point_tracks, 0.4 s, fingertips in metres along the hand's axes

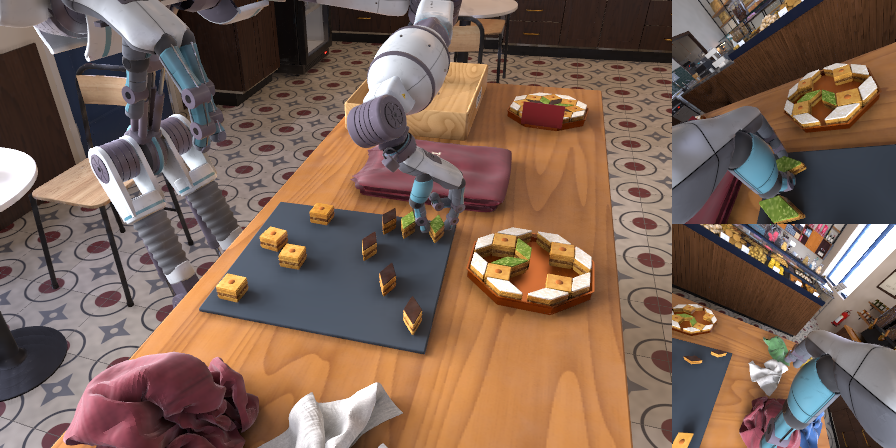R -198 -127 668, 5 84 54, 79 30 -53, 119, tips 21 -14 152, 30 130 154, 6 130 155. L 204 -3 1125, 6 84 53, -98 14 -11, 12, tips 21 -35 154, 23 -80 155, 9 -55 92. Base. Camera 652, -5 -84 -54
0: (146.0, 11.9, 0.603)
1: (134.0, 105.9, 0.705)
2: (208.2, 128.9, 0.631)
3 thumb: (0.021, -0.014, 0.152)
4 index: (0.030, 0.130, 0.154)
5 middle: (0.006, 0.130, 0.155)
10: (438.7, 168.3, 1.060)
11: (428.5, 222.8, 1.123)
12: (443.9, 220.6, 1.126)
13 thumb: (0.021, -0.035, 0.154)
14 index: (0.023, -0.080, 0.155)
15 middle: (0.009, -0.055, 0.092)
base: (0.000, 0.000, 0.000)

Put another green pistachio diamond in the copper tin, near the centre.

0: (146.1, 12.1, 0.603)
1: (134.1, 106.0, 0.705)
2: (208.2, 129.1, 0.631)
10: (440.1, 152.9, 1.042)
11: (432.6, 208.8, 1.105)
12: (442.3, 207.4, 1.107)
13 thumb: (0.022, -0.044, 0.152)
14 index: (0.024, -0.071, 0.153)
15 middle: (0.009, -0.055, 0.085)
